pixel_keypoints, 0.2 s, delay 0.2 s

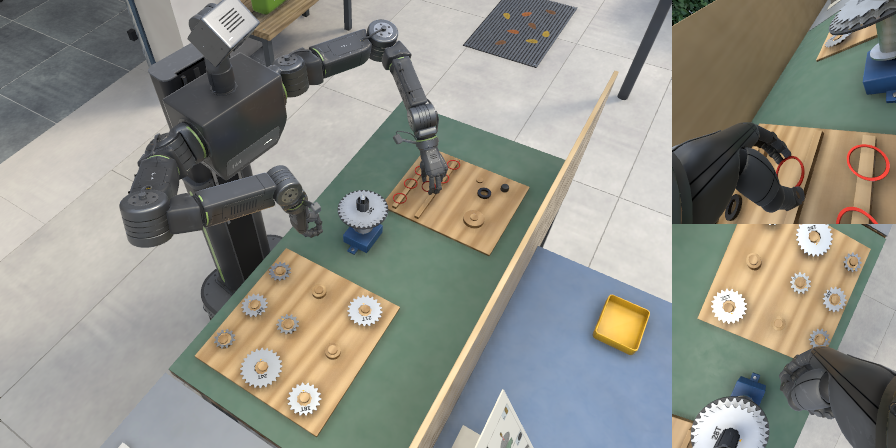R -33 -9 1371, 67 -5 74, -42 79 44, 0, tips 18 57 92, 18 69 105, 4 70 105, -8 27 57, -17 28 51. L 272 -114 1602, 5 64 77, -36 -71 61, 37, tips 13 -15 104, 20 -64 106, 5 -64 105, -9 -35 51, -18 -34 47. Base. Camera 1259, -4 -62 -78

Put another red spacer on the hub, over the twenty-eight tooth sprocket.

R451496500t499499500m500500500r500500501l501500500 L575388447570427449572443453t500496499i500502500m500502499r500500500l500500500
